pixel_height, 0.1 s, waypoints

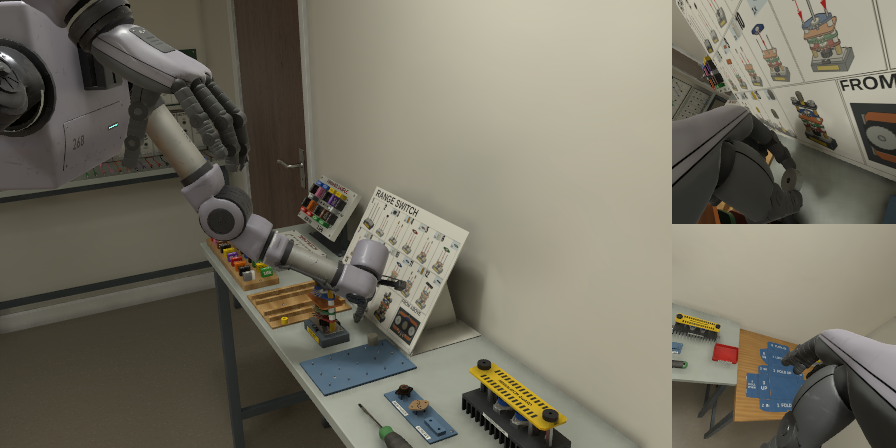R -166 153 663, 0 100 0, 100 0 -9, 96, tips 15 -12 123, 26 105 124, 5 106 125, -16 106 122, -40 102 103. L 25 712 1372, -25 96 9, -10 6 -99, 10, tips 14 -27 124, 22 -62 126, 5 -44 66, -12 -42 59, -27 -39 54. Base. Camera 752, -1 33 94, 100 4 0

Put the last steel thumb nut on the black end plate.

R183155599 L361277120500501500490t501492498i499509497m500500500r500500499l500501500 B500500500
